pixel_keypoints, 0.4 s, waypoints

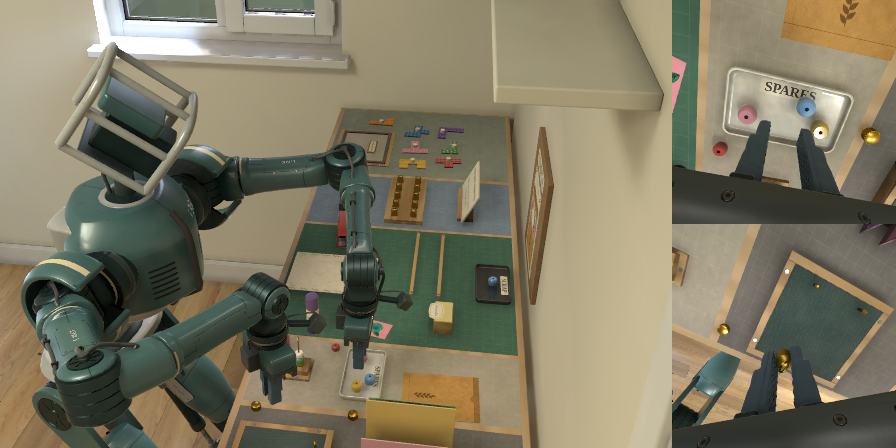R -110 288 1338, 0 84 54, 51 46 -72, 15. L 47 261 1535, 1 84 54, -16 54 -83, 28. Base. Camera 1104, -2 -84 -54

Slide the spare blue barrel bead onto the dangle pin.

R432669500432741498439756502 L534636487 B500500500
